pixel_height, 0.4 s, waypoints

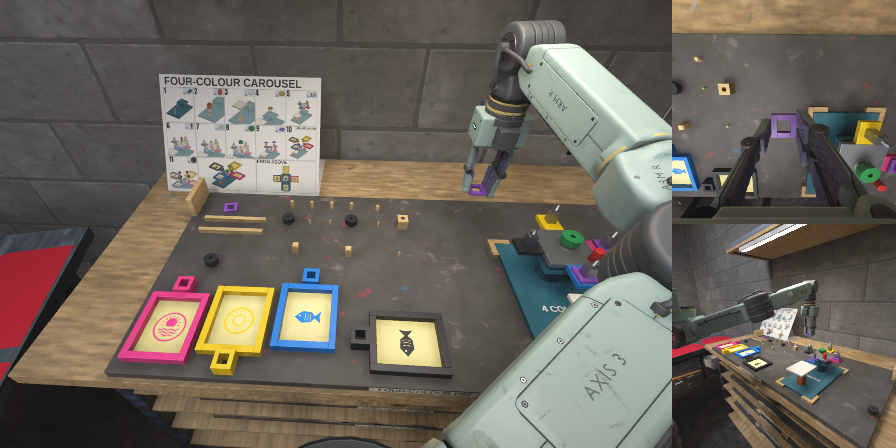R 283 382 529, 0 100 0, 100 0 -5, 31. Base. Camera 554, 0 68 73, 100 0 0

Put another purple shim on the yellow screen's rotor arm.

R560188188500500499469 B500500500
